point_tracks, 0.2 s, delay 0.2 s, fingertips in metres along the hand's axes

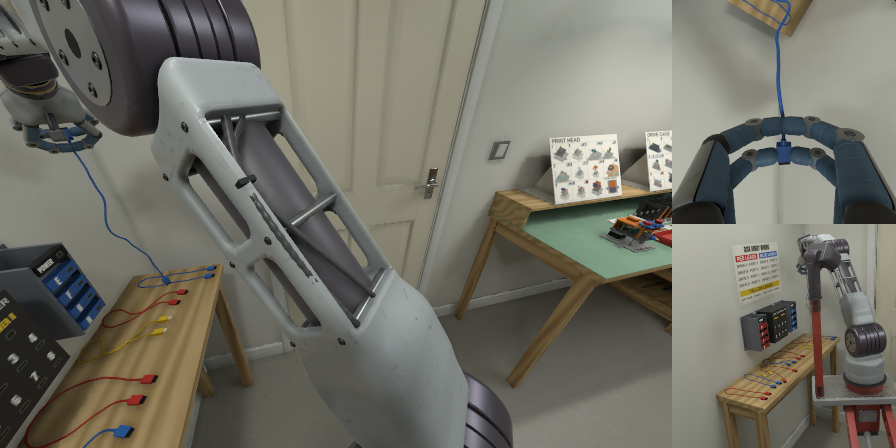R -575 -175 515, -48 36 80, -72 36 -60, 0, tips 18 -6 131, 18 5 131, -18 13 131, -18 -14 131. Base. Camera 1414, 0 -86 -51
0: (41.2, 98.8, 0.420)
1: (75.2, 141.3, 0.521)
2: (62.4, 142.7, 0.509)
3 thumb: (0.018, -0.006, 0.131)
4 index: (0.018, 0.005, 0.131)
5 middle: (-0.018, 0.013, 0.131)
6 ring: (-0.018, -0.014, 0.131)
base: (0.000, 0.000, 0.000)

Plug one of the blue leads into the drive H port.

0: (52.1, 104.7, 0.462)
1: (68.8, 139.8, 0.553)
2: (56.7, 141.3, 0.539)
3 thumb: (0.018, 0.020, 0.105)
4 index: (0.018, -0.031, 0.091)
5 middle: (-0.018, -0.025, 0.094)
6 ring: (-0.018, 0.023, 0.095)
